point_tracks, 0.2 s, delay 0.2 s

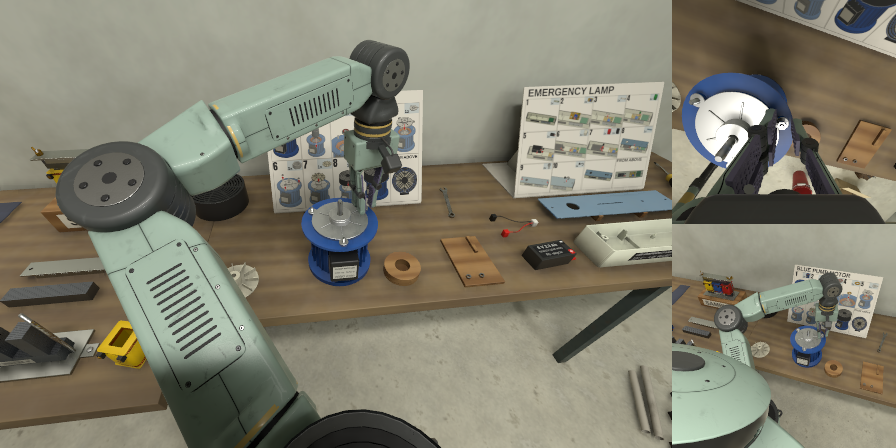R 61 -49 585, 0 73 68, 93 -26 28, 18. Base. Camera 513, 0 -73 -68
0: (369.6, 146.4, 0.503)
1: (356.2, 201.4, 0.580)
2: (372.7, 197.1, 0.591)
base: (0.000, 0.000, 0.000)

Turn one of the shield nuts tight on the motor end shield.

0: (368.4, 145.5, 0.504)
1: (362.6, 204.2, 0.572)
2: (364.7, 193.1, 0.600)
